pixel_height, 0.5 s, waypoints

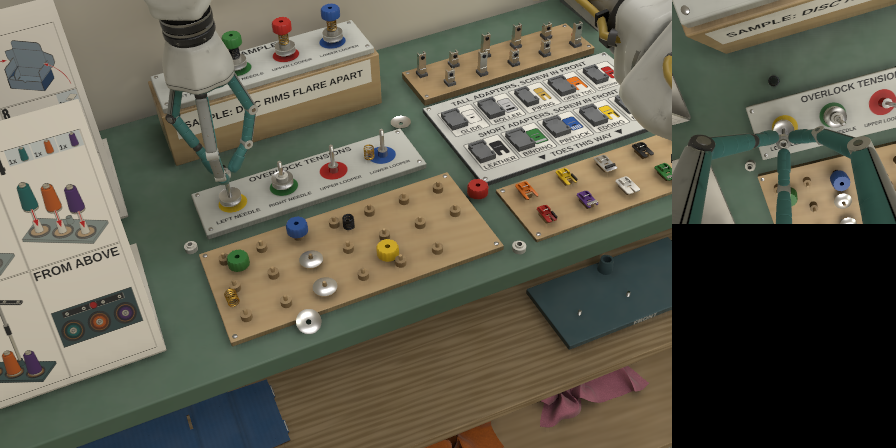R -208 669 796, 0 100 0, 91 0 -41, 14, tips 0 -13 199, 11 6 199, -12 7 199. Base. Camera 732, -6 70 71, 100 9 0

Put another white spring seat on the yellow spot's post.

R225176050500500500486t500502500i497498499m503498499 B500500500
